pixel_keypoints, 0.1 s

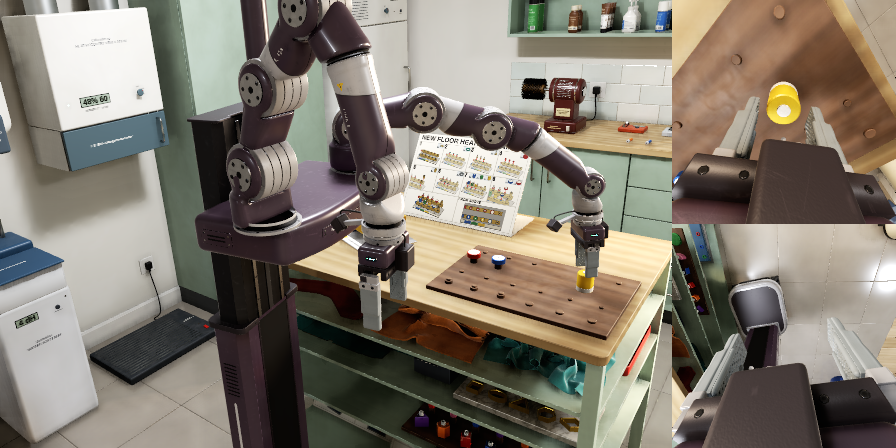R 83 136 974, 6 93 37, -48 35 -81, 94. L 630 108 1478, 14 92 36, -2 37 -93, 54. Base. Camera 759, -6 -93 -37

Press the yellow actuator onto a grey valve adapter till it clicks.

R547522500 L748504502753578503742559503 B500500500
